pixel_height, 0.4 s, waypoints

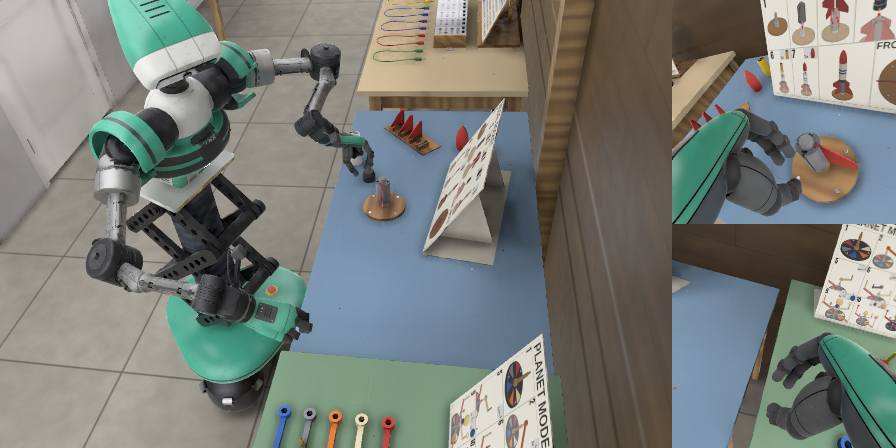R -192 1002 806, 17 91 37, 95 -4 -32, 23, tips 15 28 124, 24 66 126, 6 66 126, -10 40 66, -22 39 59. L -32 1040 1385, 16 98 -13, -85 7 -52, 23, tips 15 -28 124, 23 -66 125, 6 -66 125, -10 -40 66, -21 -39 60. Base. Camera 1193, -7 67 74, 99 10 0

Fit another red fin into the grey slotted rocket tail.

R293323191t500500500i500500500m500500500r500500500l501500499 L371147139494449494501t500500500i500500500m500500500r500499500l500500499 B500500500
